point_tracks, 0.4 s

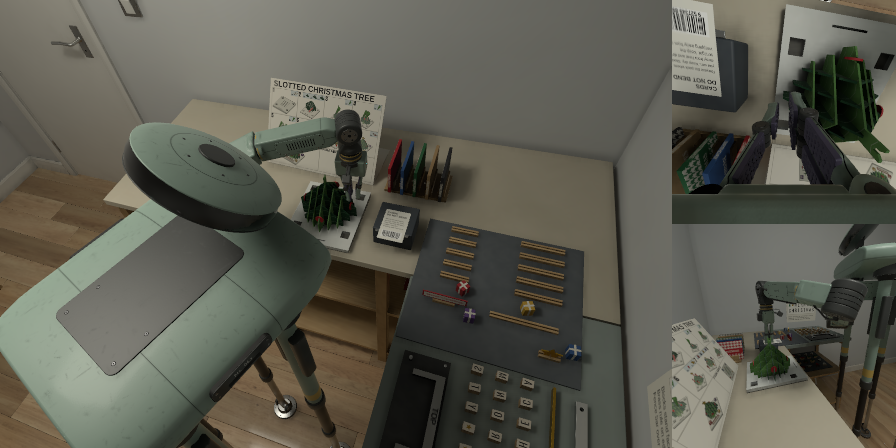R 54 -95 1314, 9 63 77, -98 -9 19, 12. Base. Camera 1097, -9 -63 -77
0: (350.3, 162.2, 1.221)
1: (358.0, 192.0, 1.311)
2: (347.6, 191.1, 1.317)
base: (0.000, 0.000, 0.000)

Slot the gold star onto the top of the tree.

0: (375.6, 172.7, 1.159)
1: (381.9, 202.3, 1.251)
2: (370.8, 203.5, 1.252)
